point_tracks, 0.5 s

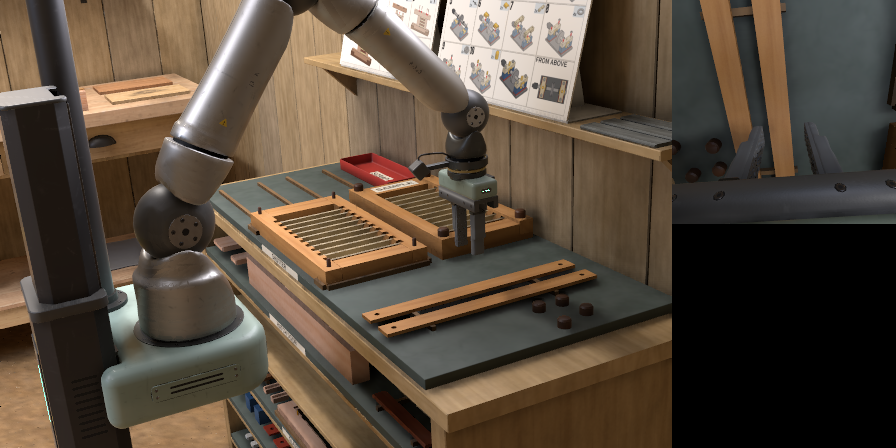R 225 32 1469, 8 94 33, -41 -27 87, 40. Base. Camera 640, -8 -94 -33
0: (466.0, 173.8, 1.430)
1: (478.1, 247.1, 1.443)
2: (458.7, 236.9, 1.496)
base: (0.000, 0.000, 0.000)

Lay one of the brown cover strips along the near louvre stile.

0: (465.9, 173.8, 1.431)
1: (478.0, 247.0, 1.444)
2: (458.5, 236.9, 1.496)
base: (0.000, -0.009, 0.000)
